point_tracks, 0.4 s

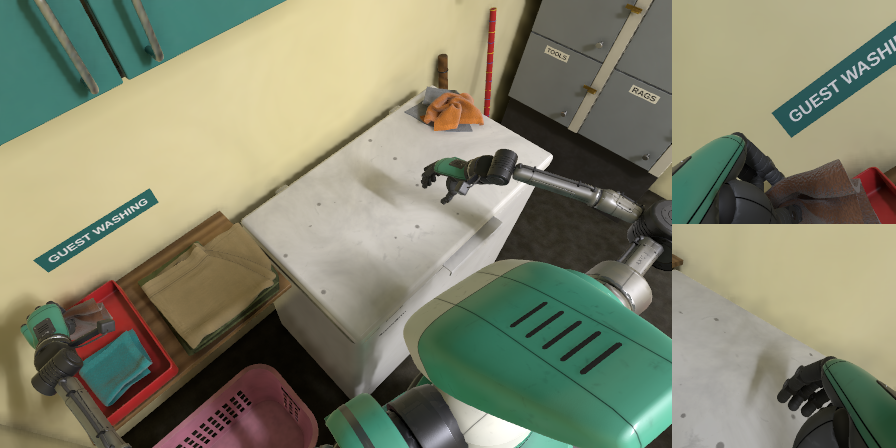R 264 -86 1141, -14 54 83, -62 -70 36, 49, tips 15 15 124, 21 79 125, 4 79 125, -13 80 122, -28 82 110. L -600 211 957, -25 19 95, 62 79 1, 1, tips 16 -35 125, 16 -57 126, 7 -45 62, -10 -43 56, -22 -42 51. Base. Camera 1906, -4 -56 -83
0: (450.8, 160.8, 1.041)
1: (443.7, 199.6, 1.128)
2: (425.5, 182.1, 1.153)
3: (0.015, 0.015, 0.124)
4: (0.021, 0.079, 0.125)
5: (0.004, 0.079, 0.125)
6: (-0.013, 0.080, 0.122)
7: (-0.028, 0.082, 0.110)
10: (45.0, 318.7, 0.843)
11: (68.8, 321.3, 0.957)
12: (63.0, 314.0, 0.956)
13: (0.016, -0.035, 0.125)
14: (0.016, -0.057, 0.126)
15: (0.007, -0.045, 0.062)
16: (-0.010, -0.043, 0.056)
17: (-0.022, -0.042, 0.051)
base: (0.000, 0.000, 0.000)

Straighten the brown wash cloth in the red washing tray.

0: (450.8, 160.8, 1.041)
1: (443.8, 199.6, 1.128)
2: (425.5, 182.0, 1.153)
7: (-0.028, 0.081, 0.109)
10: (39.6, 312.8, 0.840)
11: (63.2, 314.7, 0.955)
12: (57.6, 307.6, 0.954)
13: (0.017, -0.051, 0.119)
14: (0.018, -0.042, 0.121)
15: (0.007, -0.045, 0.063)
16: (-0.011, -0.043, 0.056)
17: (-0.021, -0.042, 0.051)
